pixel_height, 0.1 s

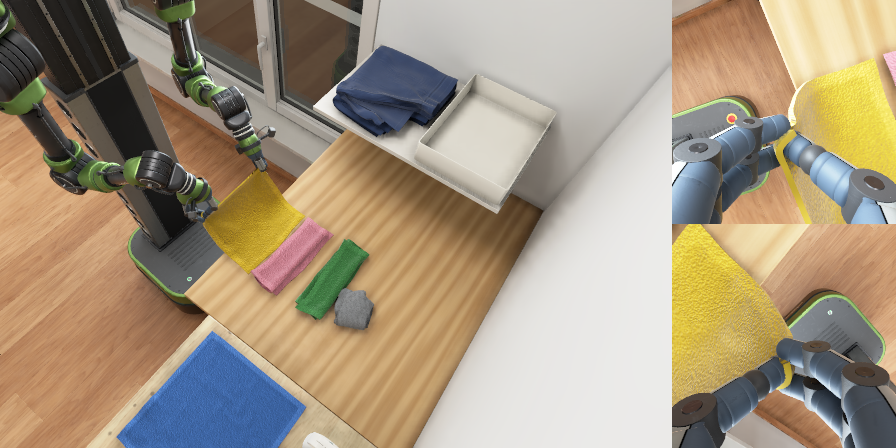R -334 1070 666, -1 100 -1, -98 -1 -19, 0, tips 0 -4 144, 12 4 147, -12 1 145. L -180 1071 854, 20 98 8, 44 -1 -90, 0, tips 0 6 146, 12 -5 146, -12 -6 147. Base. Camera 1241, 4 85 52, 100 -5 0

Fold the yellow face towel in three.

R203214171500500500500t500527482i500474484m500480488 L261166171500500500501t500469479i500524486m500525486 B500500500
